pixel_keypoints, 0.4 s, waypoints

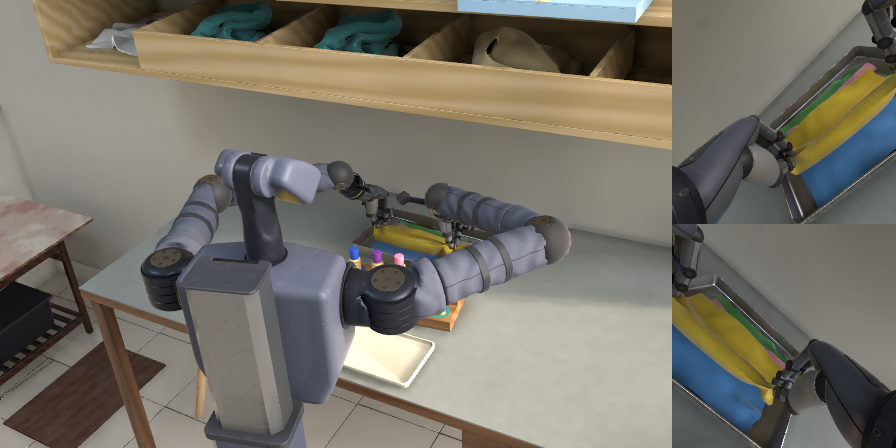R 293 43 1908, 13 82 56, 44 -55 71, 0, tips 16 34 123, 23 45 124, 6 42 123, -10 43 56, -22 41 51. L 114 -5 2023, 13 82 55, -67 48 -56, 0, tips 19 -39 123, 26 -50 125, 5 -39 121, -10 -43 56, -22 -42 51. Base. Camera 1128, -10 -85 -52

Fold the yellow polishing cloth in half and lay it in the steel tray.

R619438501620501502622494502t504535483i494484492m498487492r500500500l500500500 L542415501545475502550469502t501468483i493516492m499509494r500500500l501501501 B500500500
